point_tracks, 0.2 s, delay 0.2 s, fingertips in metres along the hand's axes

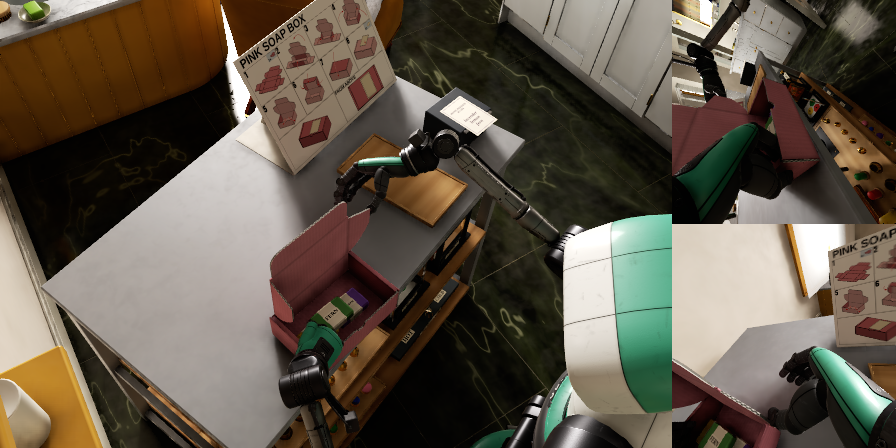R 33 -34 1295, -47 88 6, -79 -46 41, 46, tips 15 16 124, 21 77 125, 4 77 125, -12 79 121, -27 80 109. L -48 247 1206, -38 29 88, -60 64 -47, 3, tips 13 -37 123, 24 -54 124, 5 -57 125, -13 -59 121, -28 -88 110. Base. Camera 1904, -1 -59 -81
0: (380.0, 152.8, 1.288)
1: (364.7, 213.3, 1.282)
2: (338.2, 198.5, 1.309)
3 thumb: (0.015, 0.016, 0.124)
4 index: (0.021, 0.077, 0.125)
5 middle: (0.004, 0.077, 0.125)
6 ring: (-0.012, 0.079, 0.121)
7 little: (-0.027, 0.080, 0.109)
10: (333.5, 347.9, 1.101)
11: (305.3, 360.2, 1.201)
12: (313.1, 351.0, 1.212)
13 thumb: (0.013, -0.037, 0.123)
14 index: (0.024, -0.054, 0.124)
15 middle: (0.005, -0.057, 0.125)
16 ring: (-0.013, -0.059, 0.121)
17 little: (-0.028, -0.088, 0.110)
base: (0.000, 0.000, 0.000)

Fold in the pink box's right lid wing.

0: (383.0, 162.0, 1.285)
1: (373.3, 223.6, 1.274)
2: (345.0, 211.3, 1.302)
3 thumb: (0.015, 0.016, 0.125)
7 little: (-0.028, 0.081, 0.109)
10: (332.2, 351.9, 1.116)
11: (305.8, 364.5, 1.217)
12: (312.4, 356.7, 1.226)
13 thumb: (0.020, -0.071, 0.105)
14 index: (0.020, -0.039, 0.117)
15 middle: (0.005, -0.046, 0.120)
16 ring: (-0.012, -0.055, 0.120)
17 little: (-0.028, -0.089, 0.110)
